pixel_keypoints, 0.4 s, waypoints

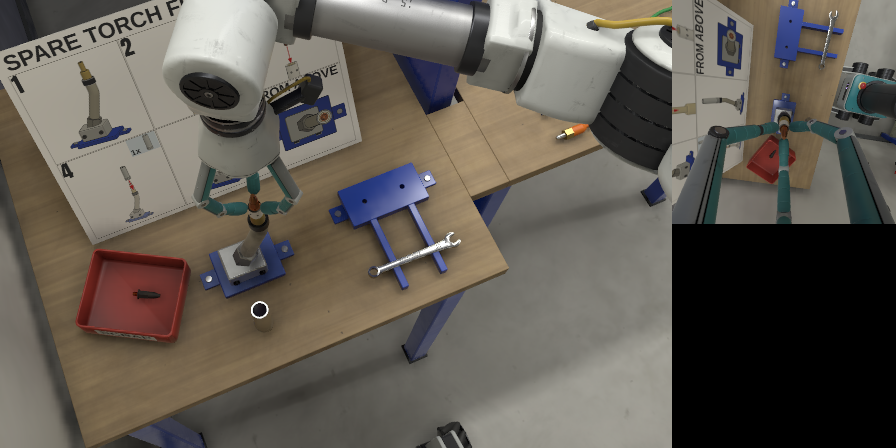R -95 -28 841, -2 36 93, 5 93 -36, 18, tips 0 -15 199, 13 8 200, -13 7 199. Camera 980, 1 -37 -93

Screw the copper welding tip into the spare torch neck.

R407391500405455494430472505t500500500i500500500m500500500
